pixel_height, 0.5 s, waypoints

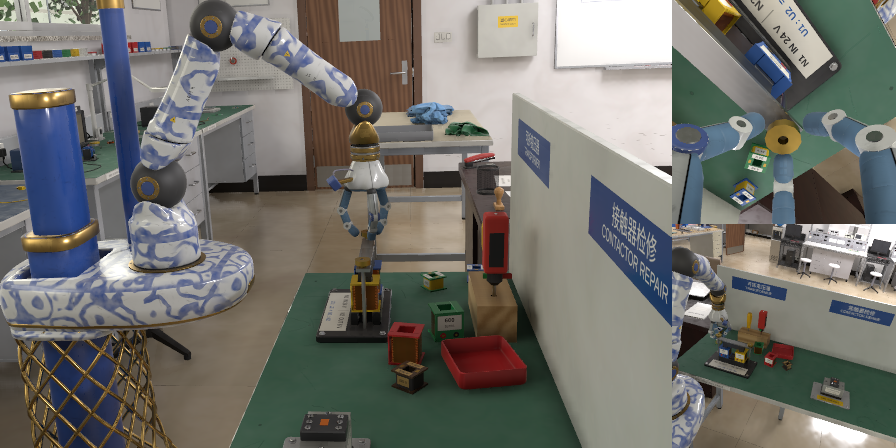R 49 390 1394, 0 100 0, -22 0 98, 37, tips 0 -27 146, 23 13 146, -23 13 147. Base. Camera 545, -1 26 97, 100 4 0

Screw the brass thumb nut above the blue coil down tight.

R367229156500402500501t500500500i500500500m500500500 B500500500
